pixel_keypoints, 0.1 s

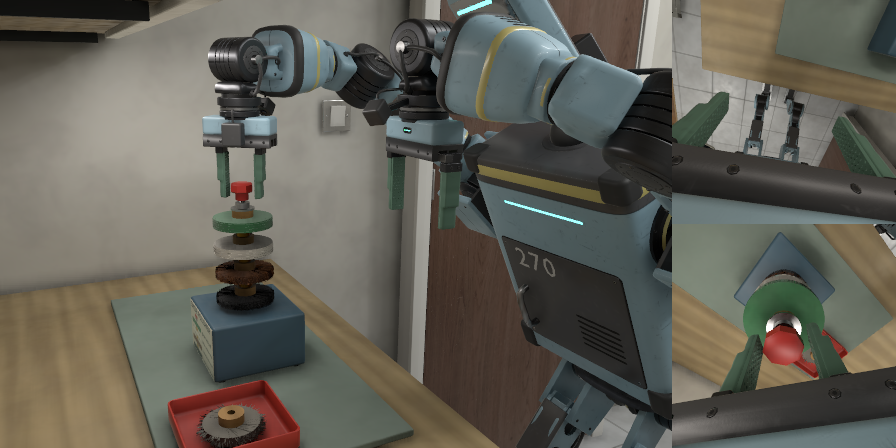R -156 -56 987, -1 97 25, 98 5 -17, 47. L 113 -20 801, -1 97 25, -44 -23 87, 110. Base. Camera 507, 1 -97 -25

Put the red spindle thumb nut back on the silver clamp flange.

R403340500385449493425450507 L586342500
